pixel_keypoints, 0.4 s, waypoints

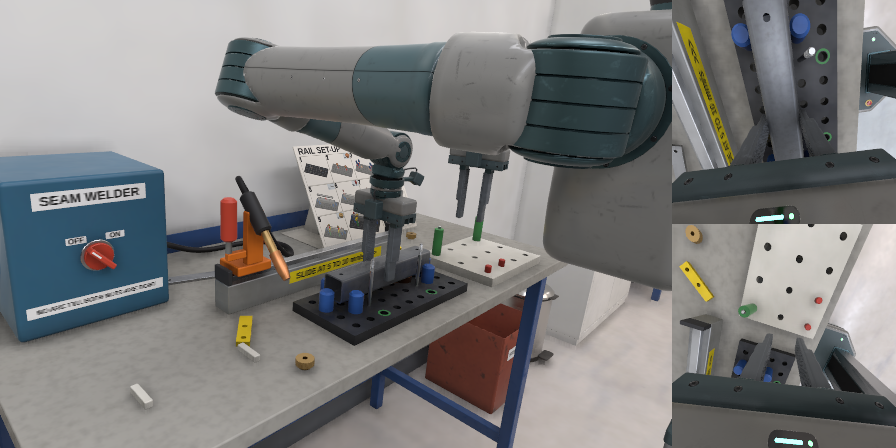R 325 -23 1162, -6 96 28, 81 21 -54, 40. L 90 99 1021, -6 96 28, 70 24 -67, 50. Base. Camera 444, 6 -96 -28

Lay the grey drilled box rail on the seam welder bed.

R639411499620481500644488500 L546487500557577495526558505 B500499501
